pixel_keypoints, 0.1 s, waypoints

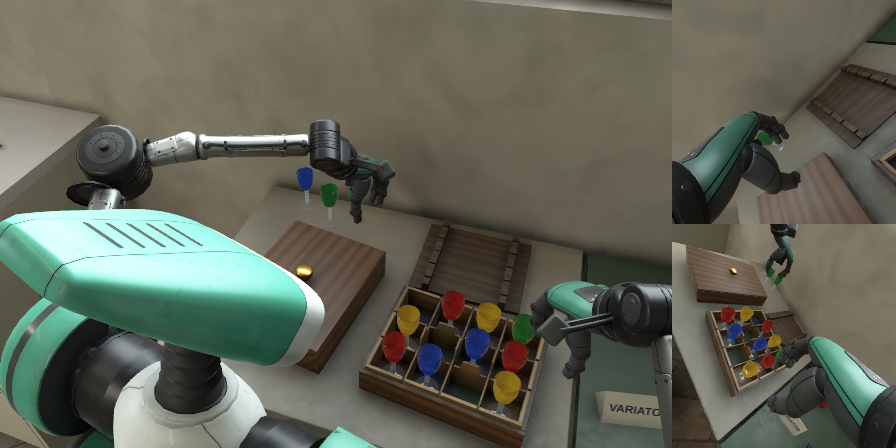R 291 163 758, 4 75 66, -19 -65 74, 53, tips 15 13 124, 24 80 125, 7 81 125, -10 41 66, -21 39 59. L 60 -33 1097, 4 75 66, -54 57 -62, 53, tips 15 -13 124, 23 -81 125, 6 -81 125, -10 -40 66, -22 -39 59. Base. Camera 880, -4 -75 -66

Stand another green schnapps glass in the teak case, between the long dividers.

R740592500731716503706653498t500500500i500500500m500500500l500500500 L515372538509464537523434535t500499500i501500500m500500500r500500500l500500499 B500500500
